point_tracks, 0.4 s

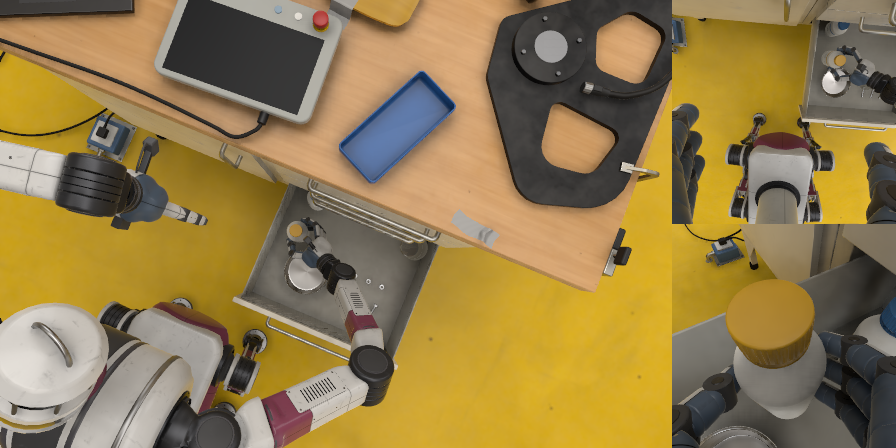R -112 29 1364, -54 -54 65, 73 -68 5, 56, tips 0 -38 144, 23 33 146, 0 35 147, -23 31 146. L -317 -36 801, -1 6 100, 92 38 -1, 126, tips 0 76 145, 23 -74 147, 0 -74 147, -23 -74 147. Camera 1775, 1 -6 -100
0: (318.9, 254.8, 1.287)
1: (289.9, 240.6, 1.363)
2: (307.8, 223.9, 1.366)
3: (0.000, -0.038, 0.144)
4: (0.023, 0.033, 0.146)
5: (0.000, 0.035, 0.147)
6: (-0.023, 0.031, 0.146)
10: (131.0, 195.1, 0.682)
11: (197.8, 218.4, 0.800)
12: (124.0, 187.9, 0.802)
13: (0.000, 0.076, 0.145)
14: (0.023, -0.074, 0.147)
15: (0.000, -0.074, 0.147)
16: (-0.023, -0.074, 0.147)

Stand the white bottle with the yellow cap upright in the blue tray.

0: (318.9, 255.3, 1.223)
1: (290.1, 238.8, 1.299)
2: (305.3, 224.6, 1.302)
3: (0.000, -0.002, 0.133)
4: (0.023, 0.011, 0.141)
5: (0.000, 0.015, 0.142)
6: (-0.023, 0.011, 0.142)
10: (130.8, 195.3, 0.682)
11: (197.7, 218.5, 0.800)
12: (123.9, 188.0, 0.802)
